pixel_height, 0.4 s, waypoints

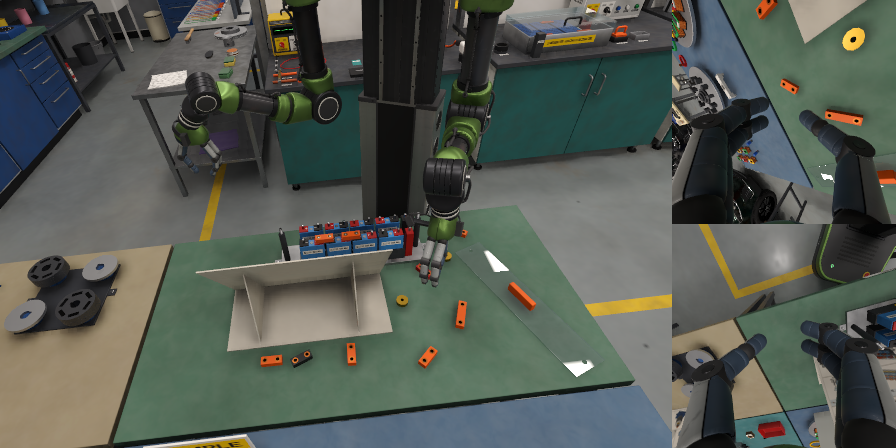R -423 595 891, 0 100 0, 99 0 -11, 38, tips 0 -28 146, 12 26 147, -12 26 146. L 169 677 531, -19 83 -53, 44 55 71, 33, tips 0 26 145, 12 -25 146, -12 -24 146. Base. Camera 859, -5 69 73, 100 7 0

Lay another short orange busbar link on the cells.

R203168264500500500499t500500500i500500500m500500500 L435302158517451524501t500499499i500500500m500500499 B500500500
